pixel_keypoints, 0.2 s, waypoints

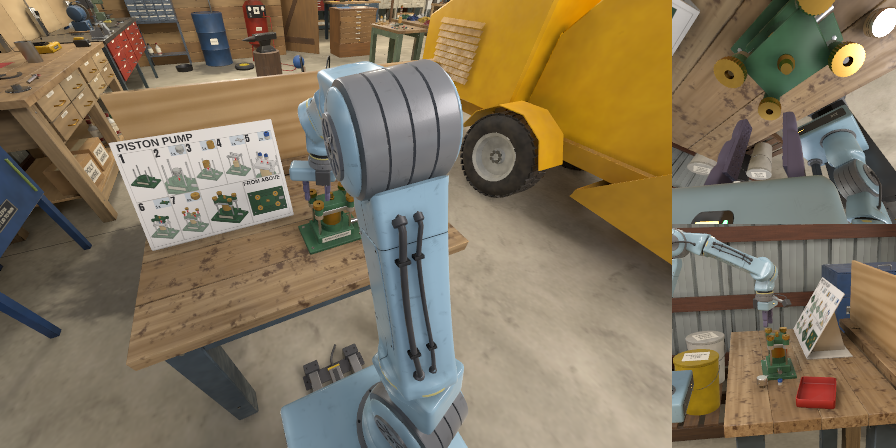R -27 -71 648, 0 72 69, 100 3 -3, 38. Base. Camera 573, 0 -73 -69

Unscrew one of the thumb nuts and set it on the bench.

R487401521 B500500500
